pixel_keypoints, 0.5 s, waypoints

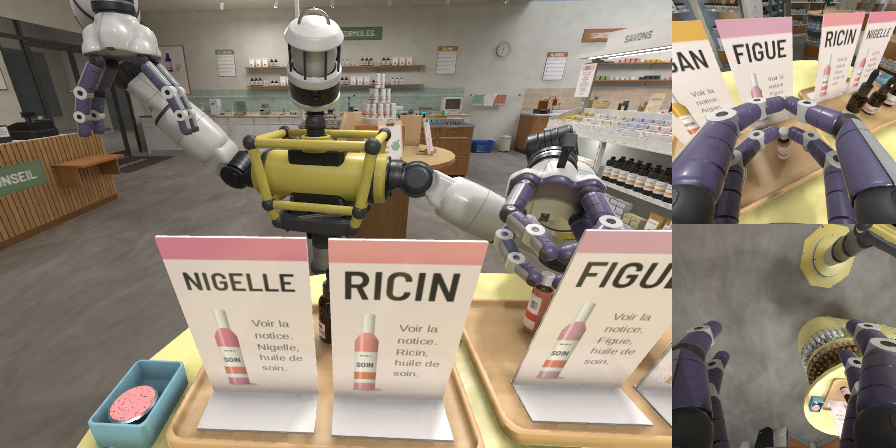R -490 -246 805, 1 92 38, 99 -5 10, 202, tips 29 -117 235, 29 116 235, -29 116 235, -29 -116 235. L 324 60 481, -42 66 -63, -89 -17 42, 0, tips 29 11 232, 29 -10 231, -29 -18 234, -29 18 233. Camera 378, -1 -92 -38

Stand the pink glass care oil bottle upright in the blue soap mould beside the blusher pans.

R293274500i500500500m500500500r500500500 L711444478702513474719517474t500490495i500515493m500524489r500477490
